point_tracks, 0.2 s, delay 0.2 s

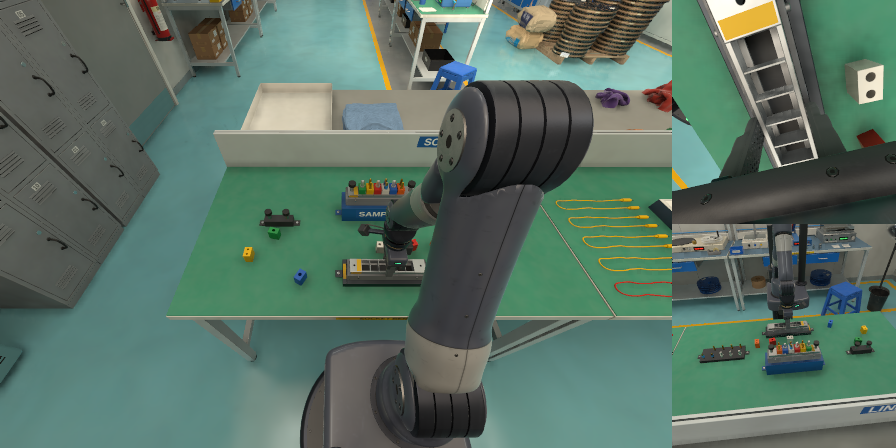R 152 119 741, 0 62 78, 1 -78 62, 43. Base. Head 0 52. Camera 713, 0 -62 -78
0: (394.8, 240.3, 0.648)
1: (388.6, 273.7, 0.722)
2: (386.0, 254.5, 0.761)
base: (0.000, 0.000, 0.000)
head: (0.001, 0.900)

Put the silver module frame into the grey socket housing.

0: (394.8, 240.3, 0.648)
1: (389.0, 275.7, 0.718)
2: (385.8, 252.6, 0.766)
